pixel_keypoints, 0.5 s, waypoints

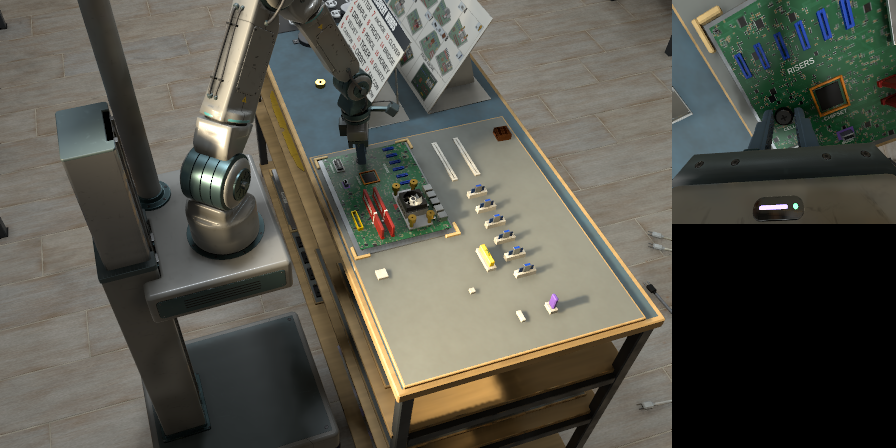R 65 -172 1765, 12 66 74, -4 75 -67, 26. Base. Camera 1257, -1 -66 -75

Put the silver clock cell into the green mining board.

R525340499524386500524405500 B500500500
